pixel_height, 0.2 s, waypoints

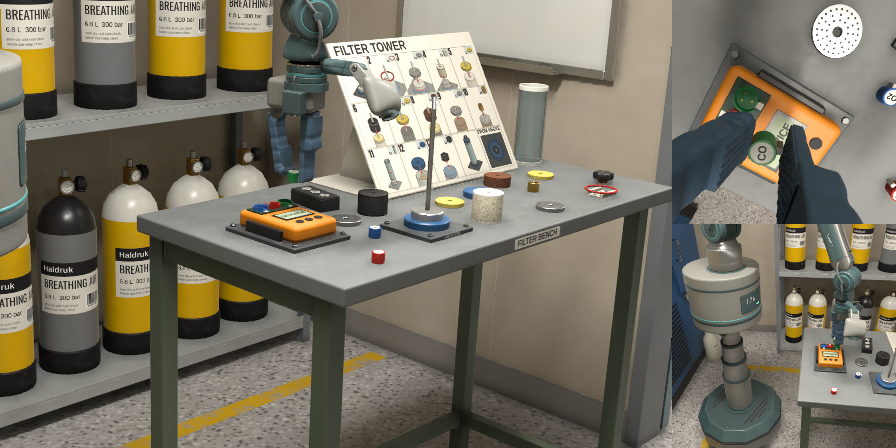R -36 412 1720, 0 100 -1, 87 0 -50, 23. Base. Camera 511, 1 28 96, 100 -4 0

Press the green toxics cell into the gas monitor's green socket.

R293180080500548500491 B500501500
